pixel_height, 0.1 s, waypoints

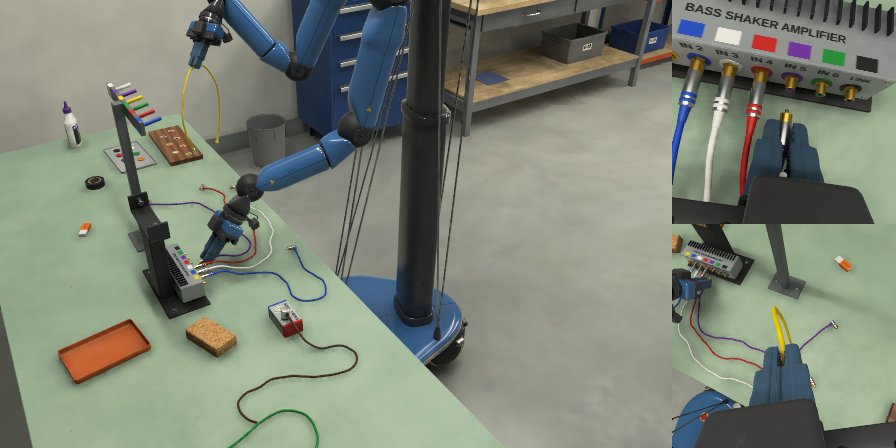R -430 630 1856, -30 72 -63, -90 0 44, 4. L -366 1012 1404, -55 77 -33, -51 0 86, 9. Base. Camera 1056, -1 54 84, 100 2 0

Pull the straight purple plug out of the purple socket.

R194063426500502500496 L210260026500501500491 B500500500
